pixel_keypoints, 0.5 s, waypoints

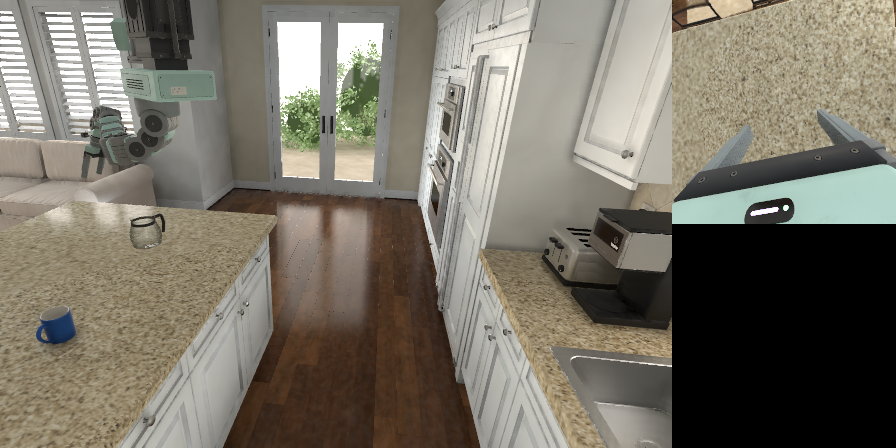R -1223 -253 1846, -34 90 26, -2 -28 96, 110. Base. Camera 1784, 3 -92 -40

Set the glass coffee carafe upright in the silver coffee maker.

R261390500 B492384575
